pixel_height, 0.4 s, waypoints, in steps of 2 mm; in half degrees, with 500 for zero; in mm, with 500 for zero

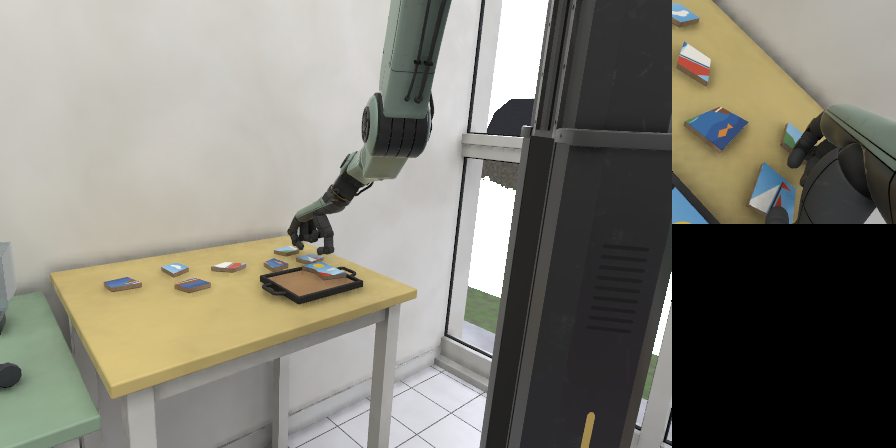R -51 353 1124, 0 100 -1, -79 0 61, 30, tips 21 22 129, 22 90 131, 8 52 89, -13 48 80. Camera 1138, 1 24 97, 100 -4 0

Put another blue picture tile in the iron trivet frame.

R310252393500500500500i500500500m500500500r500500500
